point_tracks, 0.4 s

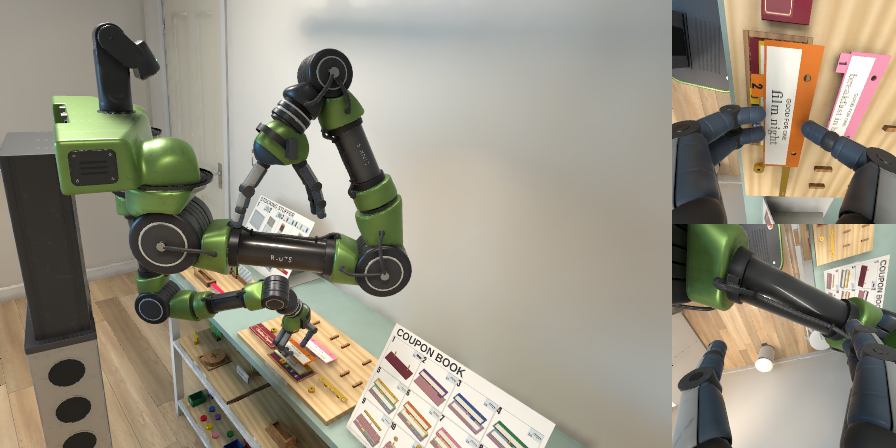R -94 -18 758, -7 93 35, 86 -13 50, 126, tips 0 -75 146, 12 74 147, -12 74 147. L -121 380 1353, -5 93 37, 77 -20 60, 34, tips 0 26 129, 12 -26 130, -12 -26 130. Base. Camera 1707, 6 -93 -35
0: (280.7, 141.0, 0.716)
1: (237.0, 217.3, 0.722)
2: (317.1, 207.4, 0.794)
3: (0.000, -0.075, 0.146)
4: (0.012, 0.074, 0.147)
5: (-0.012, 0.074, 0.147)
10: (295.5, 315.6, 1.309)
11: (302.2, 346.4, 1.369)
12: (287.3, 353.0, 1.337)
13: (0.000, 0.026, 0.129)
14: (0.012, -0.026, 0.130)
15: (-0.012, -0.026, 0.130)
base: (0.000, 0.000, 0.000)

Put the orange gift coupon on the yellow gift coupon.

0: (281.1, 141.0, 0.716)
1: (237.3, 217.3, 0.722)
2: (317.4, 207.5, 0.795)
10: (292.5, 318.6, 1.305)
11: (297.0, 350.4, 1.361)
12: (286.1, 355.2, 1.337)
13: (0.000, 0.023, 0.127)
14: (0.012, -0.023, 0.129)
15: (-0.012, -0.023, 0.130)
